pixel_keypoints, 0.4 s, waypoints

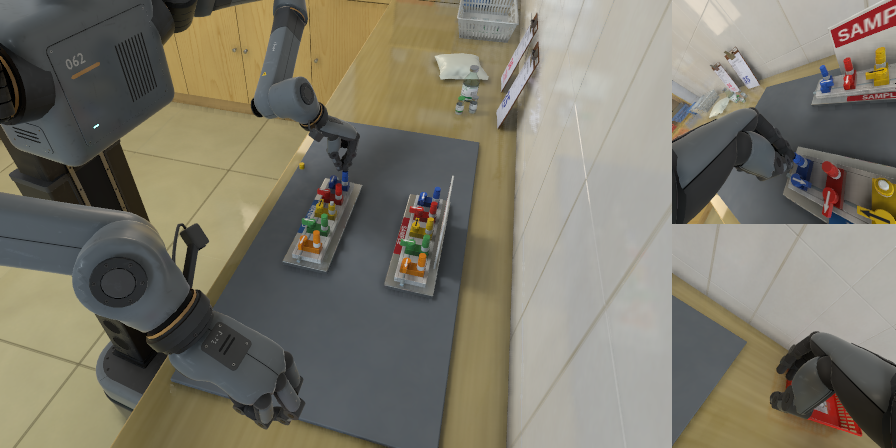R -83 195 527, 1 72 69, 93 25 -28, 28, tips 17 24 123, 25 68 125, 6 69 124, -13 40 67. L 14 -140 1093, 0 72 69, -87 34 -35, 0, tips 17 -41 123, 24 -52 125, 6 -51 124, -13 -41 65. Base. Camera 755, 0 -72 -69

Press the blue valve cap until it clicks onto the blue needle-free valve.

R412667499407741501448765500t500500500i500500500m500500500r500500500 L504352512499419511507415511t501497499i500503499m500500500r500500496 B500500500
